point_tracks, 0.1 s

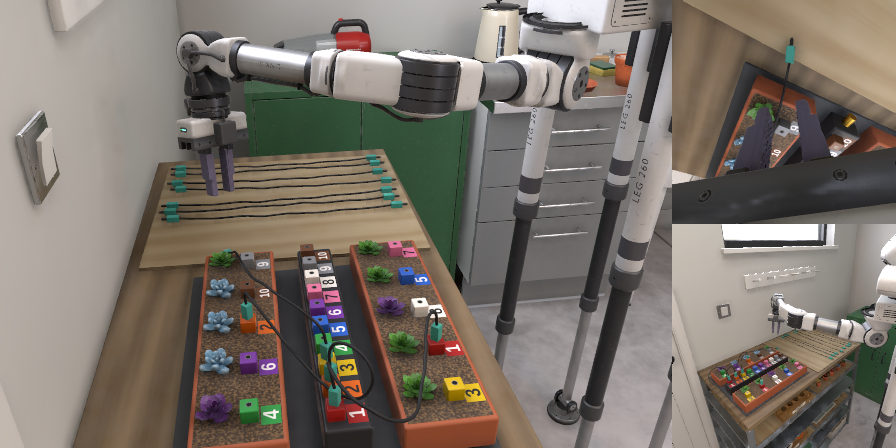R -199 -65 1052, 7 95 30, 69 -27 68, 24. Base. Camera 609, -1 -87 -48
0: (210.3, 115.4, 1.016)
1: (208.8, 188.3, 1.038)
2: (229.5, 182.6, 1.067)
base: (0.000, 0.000, 0.000)

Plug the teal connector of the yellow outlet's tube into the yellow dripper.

0: (205.9, 134.3, 1.044)
1: (207.0, 204.4, 1.072)
2: (224.8, 196.8, 1.104)
